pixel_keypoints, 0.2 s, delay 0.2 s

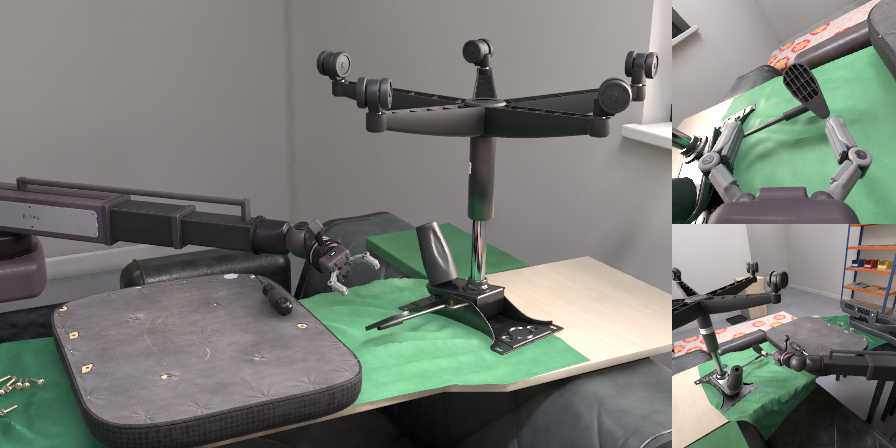R 49 105 1704, 59 37 -72, -75 59 -31, 70. Camera 729, -1 -95 -30

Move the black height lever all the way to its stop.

done
